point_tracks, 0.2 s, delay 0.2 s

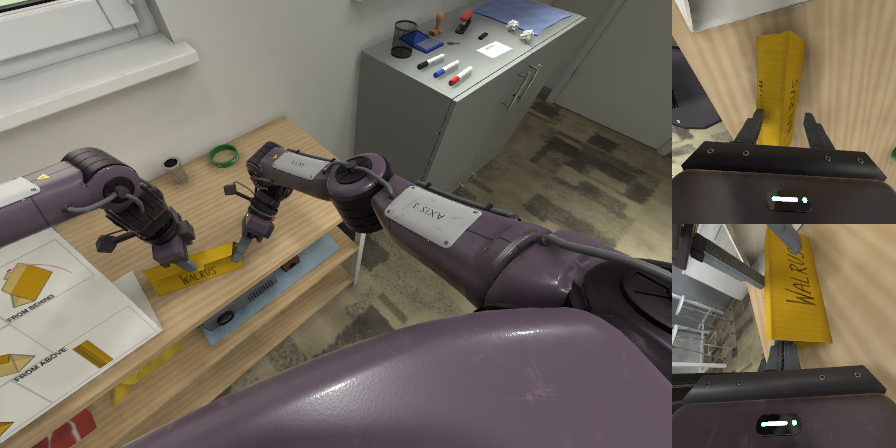R -247 81 692, -50 86 11, -30 -30 91, 1. L -343 70 648, -4 47 88, -38 -82 42, 58. Base. Camera 649, 0 -56 -83
0: (258.5, 214.1, 0.679)
1: (235.7, 257.3, 0.683)
2: (235.8, 253.9, 0.702)
10: (161.3, 230.2, 0.542)
11: (185.1, 239.0, 0.665)
12: (190.3, 268.1, 0.632)
base: (0.000, 0.000, 0.000)

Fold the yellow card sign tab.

0: (258.7, 214.3, 0.680)
1: (236.1, 257.3, 0.685)
2: (236.2, 254.1, 0.703)
10: (161.0, 230.1, 0.540)
11: (186.3, 244.0, 0.660)
12: (190.2, 272.4, 0.620)
base: (0.000, 0.000, -0.001)
